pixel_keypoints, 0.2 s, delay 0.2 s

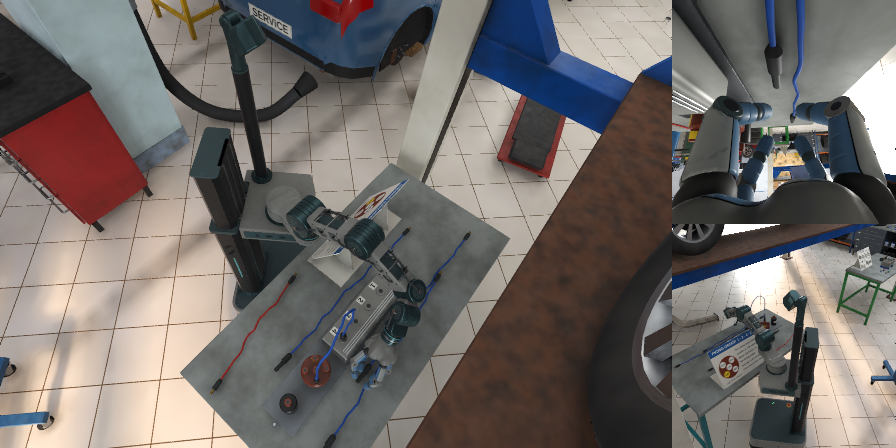R 93 494 1203, -45 84 30, 22 43 -88, 50, tips 0 -34 157, 34 0 157, 0 34 158, -33 0 157. Base. Camera 1363, 4 -51 -86

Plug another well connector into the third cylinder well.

R548670534526695536534723532t500499500i500500500m500500500r500500500 B500500500
